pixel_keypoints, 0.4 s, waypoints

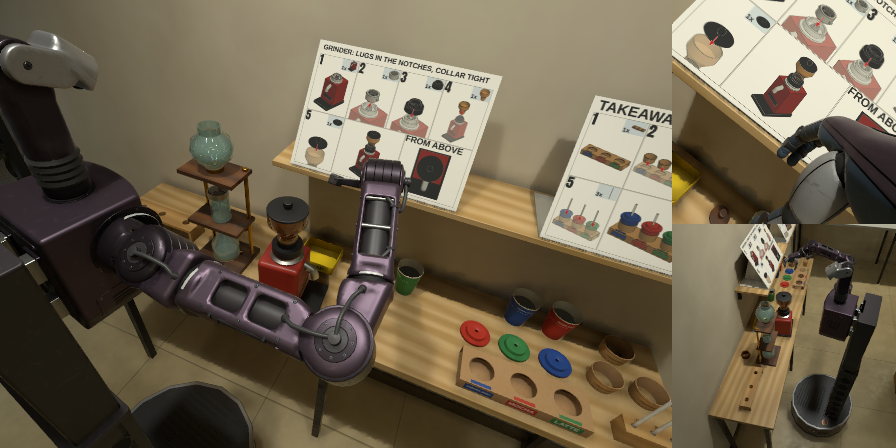R 75 -49 761, -12 56 82, 34 -75 57, 57, tips 13 4 105, 20 73 105, 6 74 105, -8 33 56, -17 33 50. Base. Camera 867, 10 -76 -64

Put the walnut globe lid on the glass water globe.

R541466626527529611535502599t500507500i500492500m500490500l500500500 B500500500
